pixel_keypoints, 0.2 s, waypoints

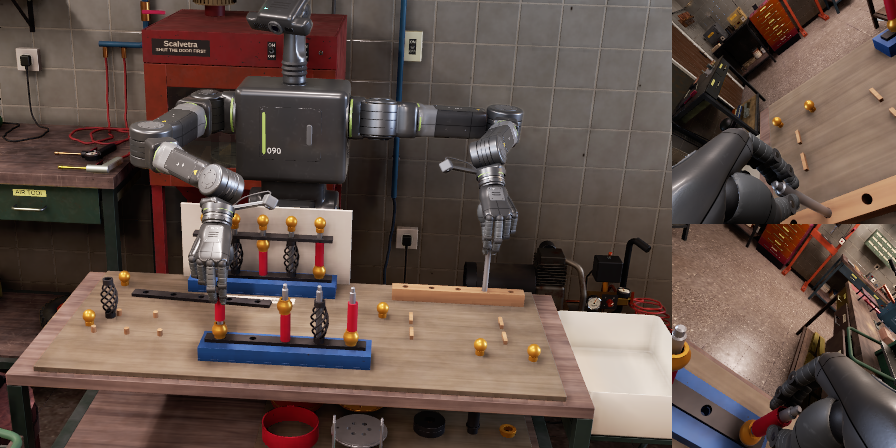R -227 139 1692, -3 95 30, -7 30 -95, 12, tips 15 31 124, 24 58 126, 6 59 125, -10 43 56, -22 42 51. L 342 53 1943, -2 96 27, -11 -27 96, 3, tips 15 -38 124, 24 -55 125, 6 -56 125, -10 -40 63, -21 -39 57. Base. Camera 1755, 3 -94 -35

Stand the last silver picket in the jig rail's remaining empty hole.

R383523502384607498382612505t502512497i498492497m500495498r500500500l500500500 L654456500649531498652535502t501488496i498506498m500506497r500500498l501499498 B500500500
